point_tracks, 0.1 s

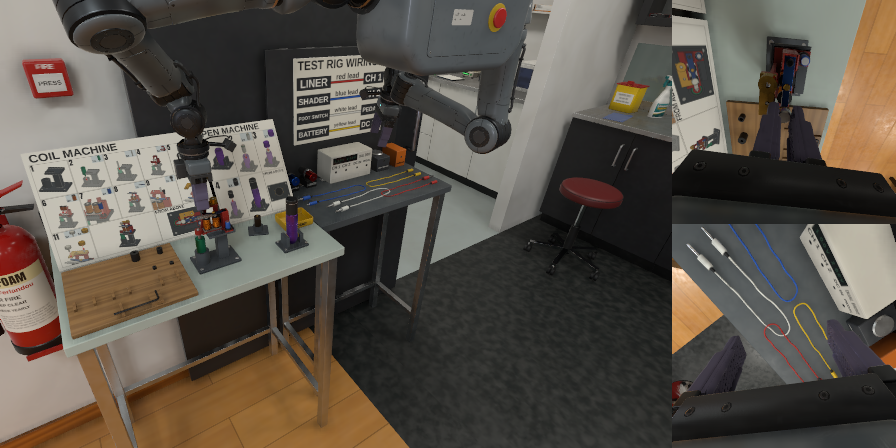R 146 -302 1343, -21 77 60, -17 -63 76, 94. L -330 -52 957, -5 86 51, 49 47 -73, 14. Base. Camera 1523, 5 -86 -51
0: (387.8, 101.6, 1.271)
1: (381.9, 142.9, 1.300)
2: (373.6, 127.7, 1.386)
10: (193.8, 155.6, 0.895)
11: (202.2, 204.8, 0.944)
12: (198.9, 198.9, 0.969)
base: (0.000, 0.000, 0.000)

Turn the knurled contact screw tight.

0: (387.8, 101.5, 1.271)
1: (381.8, 142.8, 1.299)
2: (373.5, 127.6, 1.386)
10: (193.8, 155.5, 0.895)
11: (203.0, 206.2, 0.939)
12: (198.2, 197.6, 0.975)
